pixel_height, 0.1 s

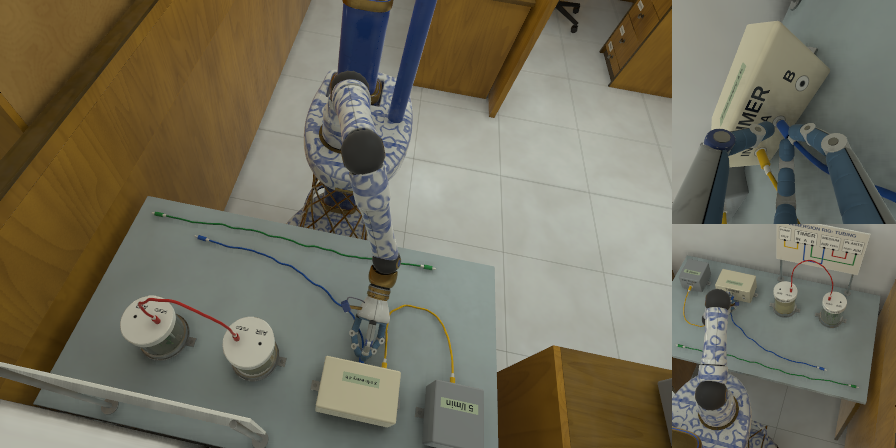R 146 1056 251, -21 49 -84, 10 87 48, 15, tips 0 -21 146, 12 8 148, -7 8 146. Base. Camera 1102, 6 85 52, 100 -7 0

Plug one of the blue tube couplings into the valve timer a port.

R362357050498500500487t500500500i488495495m509493494 B500500500
